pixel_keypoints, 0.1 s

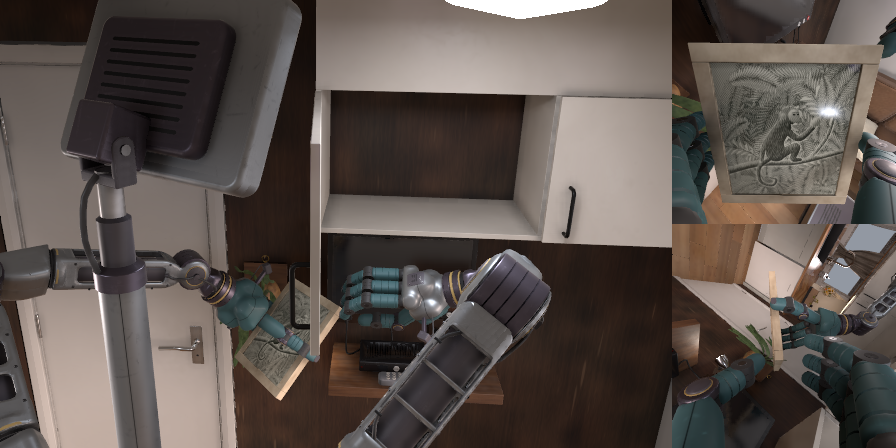R 57 213 1499, -87 25 42, -48 -59 -65, 64, tips 0 -48 232, 37 45 234, 0 45 234, -37 45 234. L -135 295 1615, 59 55 59, 57 24 -79, 202, tips 0 134 222, 37 -131 225, 0 -131 225, -37 -131 225. Camera 2128, 1 -94 -34

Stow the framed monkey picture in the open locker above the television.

R566612501530640502513612499t500500500i500500500m500500500r500500500 L419632501471687501429640500t500482508i500510504m500510504r500511504
